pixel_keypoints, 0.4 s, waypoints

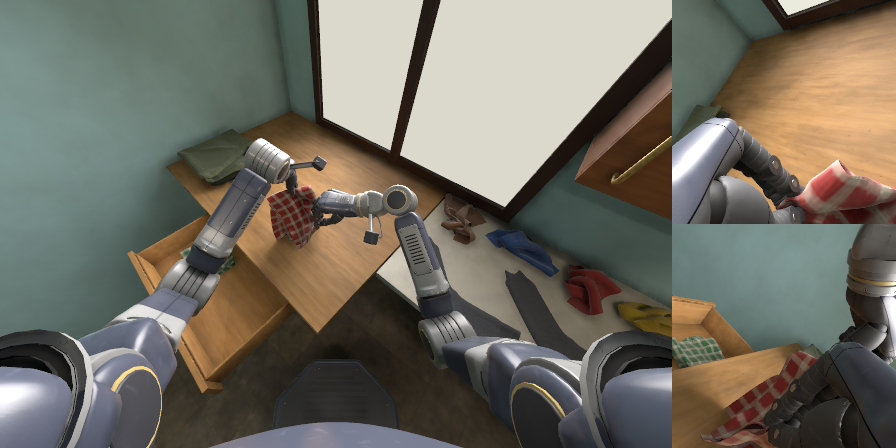R -49 -5 629, -45 43 78, -85 -49 -21, 0, tips 13 40 124, 22 48 125, 3 48 126, -13 47 122, -28 49 109. L -132 -105 675, -1 55 84, 11 83 -54, 0, tips 15 -33 124, 24 -47 125, 7 -47 125, -10 -43 56, -22 -42 51. Base. Head 0 52. Camera 1408, 0 -61 -79

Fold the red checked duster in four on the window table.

R502435516486477509480472508t508537480i496479489m502488493r500500500l500501500 L438385481447438483446431482t505461481i494517491m497518488r500500500l501500500 B500500500
